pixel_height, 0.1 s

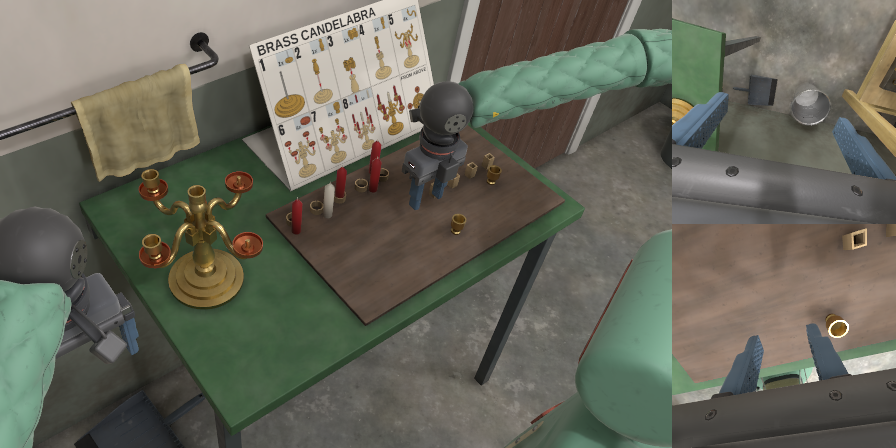R 234 903 910, 1 100 -1, 82 0 58, 46. L -246 720 414, 0 100 0, -79 0 -62, 110. Base. Camera 1019, 5 74 68, 100 -7 0

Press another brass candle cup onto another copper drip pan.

R449201097500500500500 L081367299500500500500 B500500500
